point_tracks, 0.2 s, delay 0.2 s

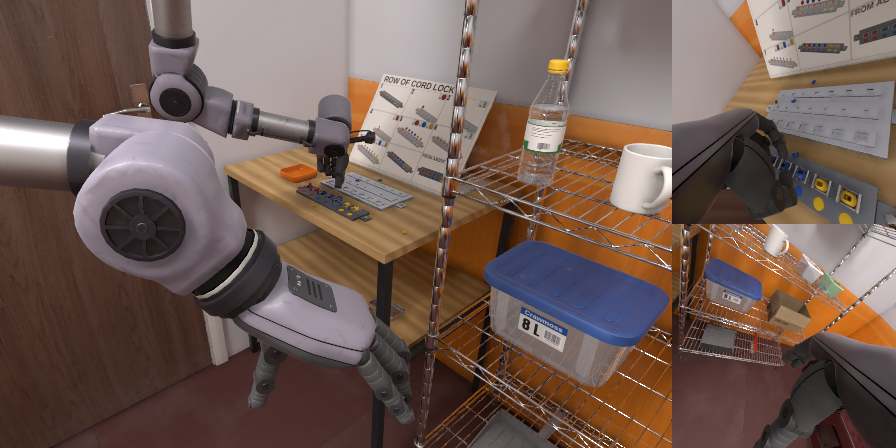R -9 144 385, 1 89 45, 98 -9 15, 96, tips 15 -12 123, 26 105 124, 5 106 125, -16 106 122, -40 102 103. L 7 -95 1105, -1 91 40, 2 40 -91, 6, tips 16 -31 108, 22 -61 110, 5 -44 74, -11 -40 66, -27 -37 60. Base. Camera 1273, -1 -89 -45
0: (321.0, 271.7, 0.331)
1: (258.4, 394.7, 0.377)
2: (387.5, 375.9, 0.394)
3: (0.015, -0.012, 0.123)
4: (0.026, 0.105, 0.124)
5: (0.005, 0.106, 0.125)
6: (-0.016, 0.106, 0.122)
7: (-0.040, 0.102, 0.103)
10: (338.5, 138.9, 1.057)
11: (337.8, 187.3, 1.093)
12: (337.5, 184.0, 1.117)
13: (0.016, -0.031, 0.108)
14: (0.022, -0.061, 0.110)
15: (0.005, -0.044, 0.074)
16: (-0.011, -0.040, 0.066)
17: (-0.027, -0.037, 0.060)
base: (0.000, 0.000, 0.000)

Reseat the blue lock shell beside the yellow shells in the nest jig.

0: (321.2, 272.2, 0.331)
1: (258.6, 395.1, 0.376)
2: (387.7, 376.3, 0.394)
10: (337.0, 144.7, 1.056)
11: (339.3, 192.2, 1.099)
12: (335.6, 188.6, 1.121)
16: (-0.011, -0.040, 0.067)
